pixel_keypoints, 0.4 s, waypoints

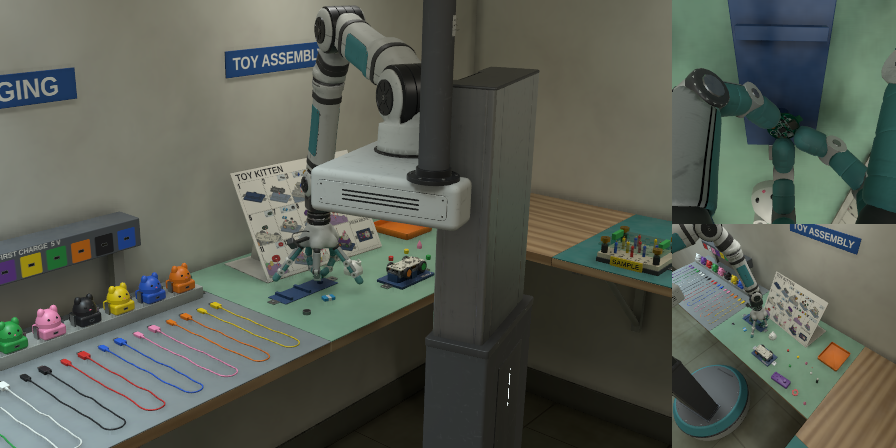R -44 137 2179, 0 95 30, 9 -30 95, 18, tips 0 -18 132, 106 -35 135, 9 13 132, -10 13 132, -106 -34 135. Base. Camera 811, 0 -95 -30

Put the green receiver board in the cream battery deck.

R510483498509552502511547495t500503498i497501503m498498498r502497498l504501503
